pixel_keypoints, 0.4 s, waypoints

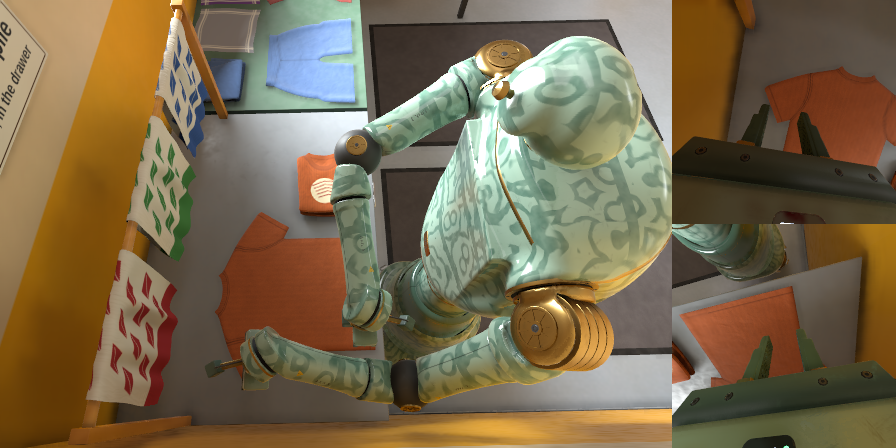R 58 234 880, 1 41 91, 2 91 -41, 35. L -191 310 850, -33 40 86, -3 -91 41, 40. Base. Camera 1896, -1 -41 -91

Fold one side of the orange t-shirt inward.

R525648613 L431705618423692603422731606 B500500500
